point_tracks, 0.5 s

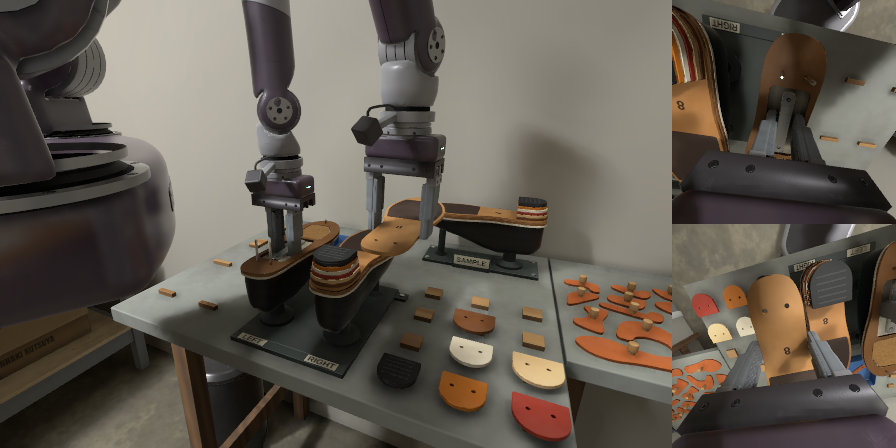R 90 0 499, 0 95 32, -87 -16 47, 65. L -86 38 614, 1 95 32, -90 -13 42, 24. Base. Camera 359, -1 -95 -32
0: (404.6, 135.2, 0.460)
1: (428.7, 228.1, 0.479)
2: (371.2, 218.3, 0.518)
10: (281.2, 176.1, 0.576)
11: (274.9, 242.8, 0.623)
12: (296.0, 246.8, 0.605)
base: (0.000, 0.000, 0.000)

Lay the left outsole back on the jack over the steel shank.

0: (404.6, 134.9, 0.460)
1: (425.2, 227.1, 0.481)
2: (374.4, 218.5, 0.516)
10: (281.2, 161.5, 0.573)
11: (274.9, 229.7, 0.620)
12: (296.1, 233.3, 0.602)
